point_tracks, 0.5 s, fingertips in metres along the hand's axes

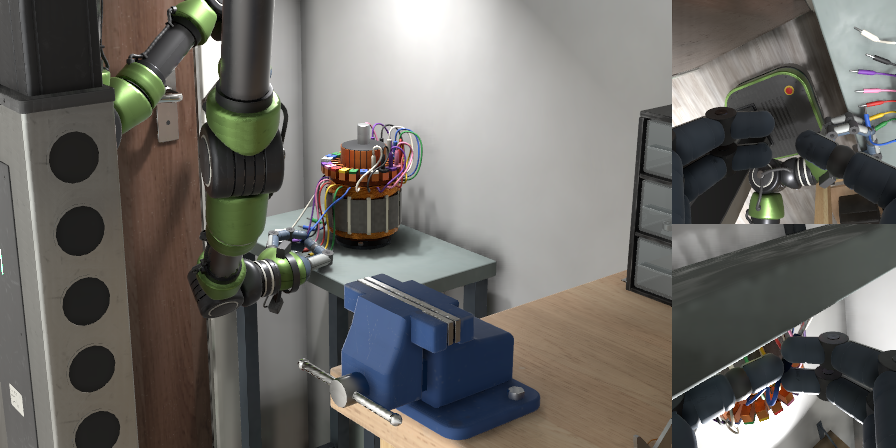R -51 27 1934, 32 -40 86, -94 -23 25, 0, tips 0 -9 129, 12 7 130, -12 5 131. L -175 -155 1927, -18 94 28, 97 13 18, 13, tips 0 16 130, 12 -14 131, -12 -14 131. Base. Camera 672, -1 -95 -32
0: (280.3, 269.2, 1.831)
1: (310.9, 240.2, 1.932)
2: (300.0, 237.5, 1.936)
3 thumb: (0.000, -0.009, 0.129)
4 index: (0.012, 0.007, 0.130)
5 middle: (-0.012, 0.005, 0.131)
10: (244.4, 64.1, 1.894)
11: (242.9, 134.1, 1.930)
12: (223.7, 131.2, 1.924)
13 thumb: (0.000, 0.016, 0.130)
14 index: (0.012, -0.014, 0.131)
15 middle: (-0.012, -0.014, 0.131)
base: (0.000, 0.000, 0.000)

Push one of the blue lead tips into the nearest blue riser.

0: (280.6, 263.6, 1.828)
1: (311.3, 234.8, 1.928)
2: (300.4, 232.2, 1.933)
3 thumb: (0.000, -0.005, 0.128)
4 index: (0.012, 0.004, 0.129)
5 middle: (-0.012, 0.001, 0.129)
10: (244.3, 64.0, 1.893)
11: (242.9, 134.1, 1.930)
12: (223.6, 131.2, 1.924)
14 index: (0.012, -0.015, 0.131)
15 middle: (-0.012, -0.015, 0.131)
